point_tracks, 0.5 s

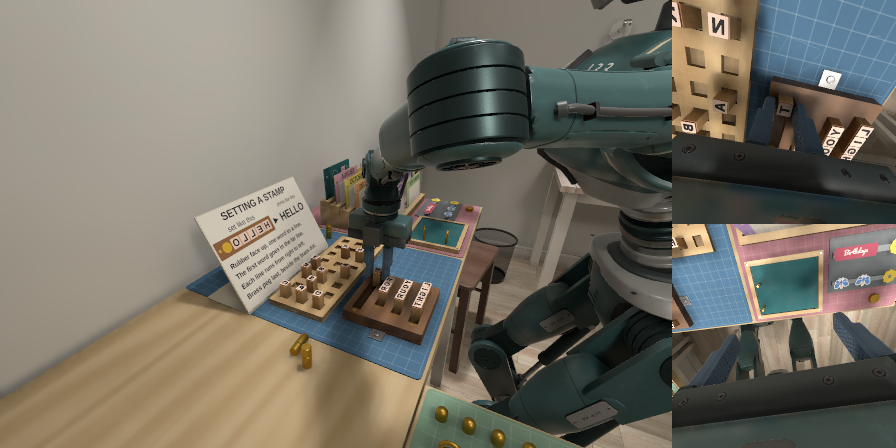R 275 -179 786, 1 91 40, 38 -38 84, 110. L 83 94 644, 1 91 40, 88 18 -43, 23. Base. Camera 387, -1 -91 -40
0: (455.1, 96.3, 0.737)
1: (445.6, 154.6, 0.731)
2: (450.3, 144.7, 0.841)
10: (379.4, 214.3, 0.595)
11: (386.8, 272.8, 0.634)
12: (366.6, 267.5, 0.653)
base: (0.000, 0.000, 0.000)

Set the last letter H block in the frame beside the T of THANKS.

0: (455.2, 96.3, 0.737)
1: (445.6, 154.6, 0.731)
2: (450.4, 144.8, 0.841)
10: (376.1, 192.0, 0.612)
11: (383.5, 250.4, 0.652)
12: (363.9, 245.8, 0.670)
